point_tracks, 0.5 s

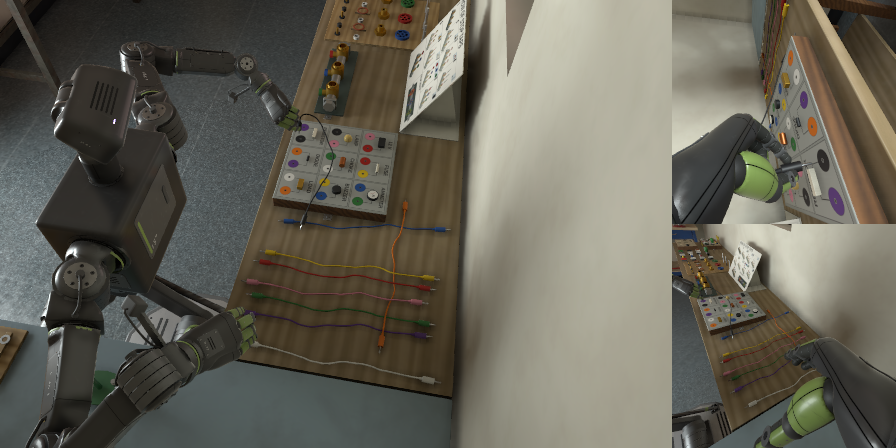R -216 183 933, -27 16 95, 86 -40 31, 96, tips 15 -12 123, 21 106 124, 4 106 125, -13 107 122, -28 104 102. L -118 -302 1630, 69 32 65, -19 -79 59, 1, tips 17 -36 124, 16 -59 125, 7 -45 63, -10 -43 56, -22 -42 51. Base. Camera 1247, 2 -59 -81
0: (214.5, 330.6, 0.819)
1: (179.2, 344.0, 0.915)
2: (241.5, 313.2, 0.951)
3: (0.015, -0.012, 0.123)
4: (0.021, 0.106, 0.124)
5: (0.004, 0.106, 0.125)
6: (-0.013, 0.107, 0.122)
7: (-0.028, 0.104, 0.102)
10: (265.6, 105.1, 1.551)
11: (295.6, 121.1, 1.636)
12: (296.6, 125.9, 1.623)
13: (0.017, -0.036, 0.124)
14: (0.016, -0.059, 0.125)
15: (0.007, -0.045, 0.063)
16: (-0.010, -0.043, 0.056)
17: (-0.022, -0.042, 0.051)
base: (0.000, 0.000, 0.000)

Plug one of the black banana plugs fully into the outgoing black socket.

0: (214.6, 330.5, 0.819)
1: (179.2, 343.9, 0.915)
2: (241.5, 313.1, 0.951)
10: (265.4, 111.2, 1.567)
11: (296.3, 125.8, 1.648)
12: (297.2, 130.3, 1.636)
13: (0.018, -0.041, 0.122)
14: (0.016, -0.054, 0.123)
15: (0.006, -0.044, 0.064)
16: (-0.010, -0.043, 0.057)
17: (-0.021, -0.041, 0.052)
